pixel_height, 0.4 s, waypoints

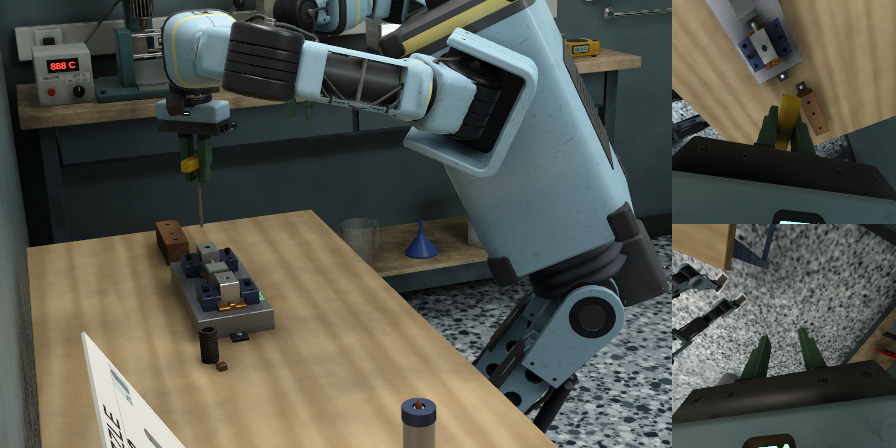R -89 423 1993, 0 100 0, -79 0 61, 39. L -243 420 1525, -1 100 1, -92 -1 38, 17. Base. Camera 587, -1 32 95, 100 4 0

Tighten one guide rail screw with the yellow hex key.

R300111165500500500500 L220179176500445499483 B500500500
